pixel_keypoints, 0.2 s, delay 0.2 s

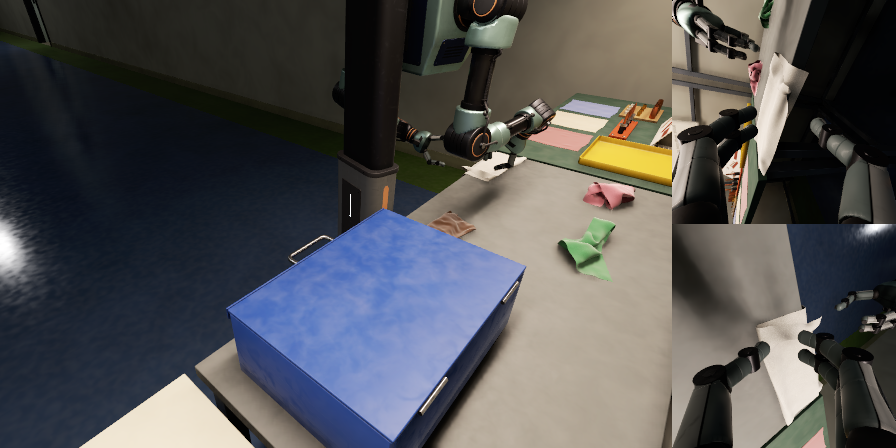R 559 -222 1403, -27 49 83, -49 -81 32, 30, tips 0 -24 145, 12 23 147, -12 23 147. L 441 -275 1579, 76 55 -34, -35 79 49, 59, tips 0 39 145, 12 -37 146, -12 -37 146. Base. Camera 1458, 0 -84 -54

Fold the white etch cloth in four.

R677369502662413500651400498t500499500i500501500m500500500 L589384496610418494618388484t500500500i500500500m500500500 B500500500
